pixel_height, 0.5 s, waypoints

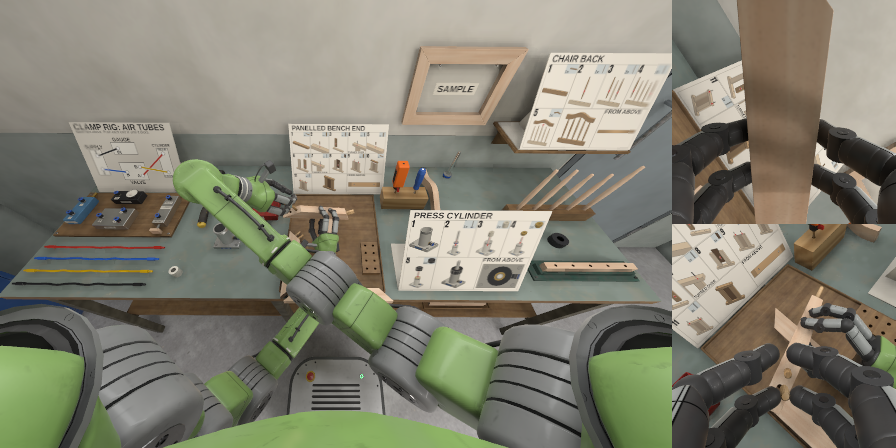R -141 486 439, 48 73 49, 65 8 -76, 4, tips 19 -10 147, 18 10 146, -18 11 147, -18 -10 147. L -47 614 486, -13 -15 98, 53 -85 -6, 37, tips 19 25 146, 18 -28 146, -18 -28 146, -18 25 145. Base. Head 0 54. Camera 779, 0 81 59, 100 0 0

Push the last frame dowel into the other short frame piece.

R288201273502501500501t500500501i500500500m500497499r500501500 L322213166500500500485t500466484i499550471m499551472r499453471 B500500500
